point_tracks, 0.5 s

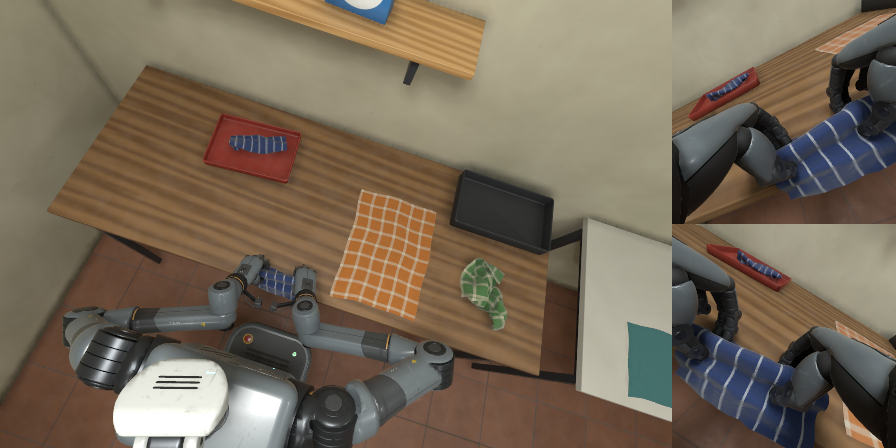R -131 188 1121, -29 20 93, 22 -94 27, 26, tips 17 22 124, 25 63 125, 6 65 125, -13 41 62. L -244 162 1116, 12 31 94, -22 93 -28, 24, tips 17 -25 123, 25 -65 124, 6 -65 124, -13 -41 63. Base. Camera 1146, 11 -33 -94
0: (303.2, 277.3, 1.009)
1: (294.1, 285.8, 1.115)
2: (297.5, 272.3, 1.127)
3: (0.017, 0.022, 0.124)
4: (0.025, 0.063, 0.125)
5: (0.006, 0.065, 0.125)
6: (-0.013, 0.041, 0.062)
10: (248.9, 264.7, 1.003)
11: (260.1, 278.0, 1.110)
12: (263.8, 265.2, 1.122)
13: (0.017, -0.025, 0.123)
14: (0.025, -0.065, 0.124)
15: (0.006, -0.065, 0.124)
16: (-0.013, -0.041, 0.063)
base: (0.000, 0.000, 0.000)

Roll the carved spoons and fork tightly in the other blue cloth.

0: (303.1, 278.9, 1.010)
1: (294.6, 285.1, 1.118)
2: (297.0, 276.1, 1.127)
3: (0.017, 0.028, 0.123)
4: (0.025, 0.059, 0.124)
5: (0.006, 0.060, 0.124)
6: (-0.013, 0.041, 0.061)
10: (248.7, 265.9, 1.002)
11: (260.7, 276.5, 1.112)
12: (262.9, 269.0, 1.119)
13: (0.018, -0.029, 0.122)
14: (0.025, -0.061, 0.124)
15: (0.006, -0.062, 0.124)
16: (-0.013, -0.041, 0.060)
